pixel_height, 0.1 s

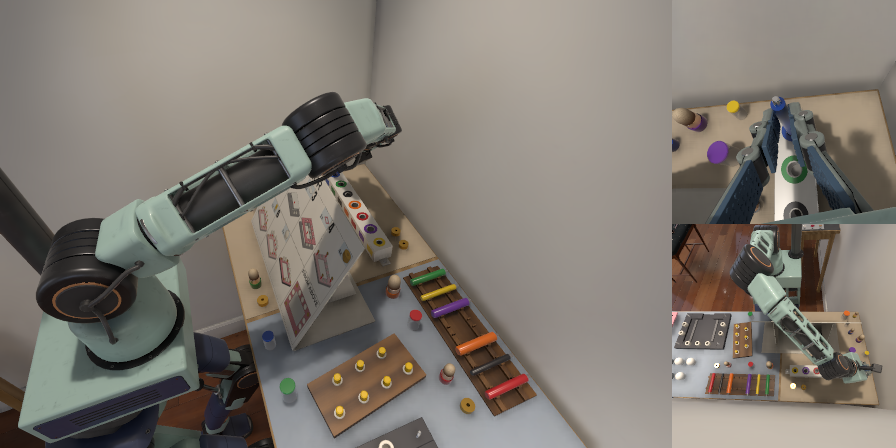R 0 600 898, -37 71 60, 85 0 52, 13. Base. Camera 714, 0 70 71, 100 0 0

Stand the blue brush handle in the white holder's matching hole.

R336157109500500500495 B500500500
